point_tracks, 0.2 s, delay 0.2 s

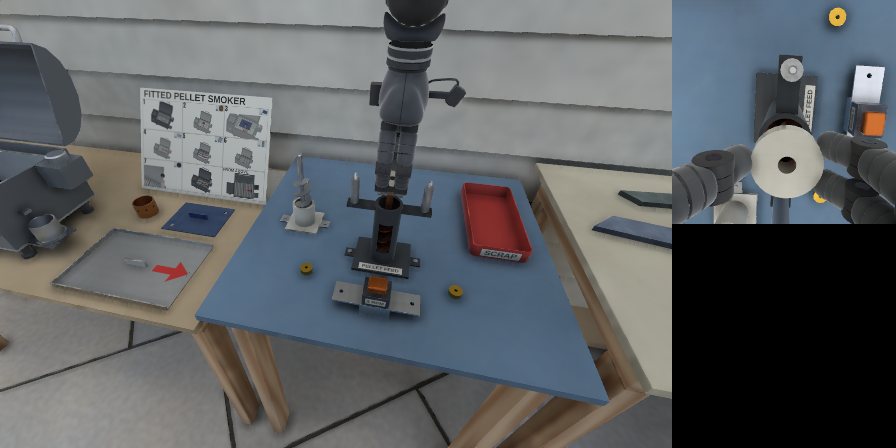R 101 -86 553, 0 76 65, -21 64 -74, 43, tips 0 -33 176, 15 33 178, -15 33 178. Base. Camera 507, 0 -76 -65
0: (401.1, 106.4, 0.474)
1: (393.3, 165.3, 0.576)
2: (390.5, 184.2, 0.529)
3: (0.000, -0.033, 0.176)
4: (0.015, 0.033, 0.178)
5: (-0.015, 0.033, 0.178)
base: (0.000, 0.000, 0.000)

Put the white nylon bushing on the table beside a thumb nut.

0: (427.4, 83.4, 0.419)
1: (413.6, 155.3, 0.515)
2: (412.8, 170.4, 0.479)
3: (0.000, -0.021, 0.173)
4: (0.015, 0.024, 0.176)
5: (-0.015, 0.023, 0.176)
